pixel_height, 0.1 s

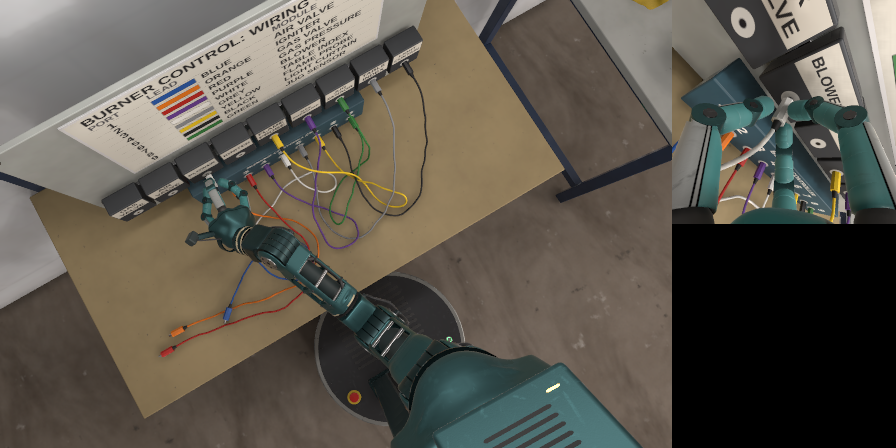R -265 1105 223, -47 35 81, 66 -47 59, 19, tips 0 -20 151, 11 7 148, -18 10 152. Base. Camera 1281, 0 99 13, 100 0 0

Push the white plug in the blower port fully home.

R213186174502500501506t500500500i507504504m499501501 B500500500
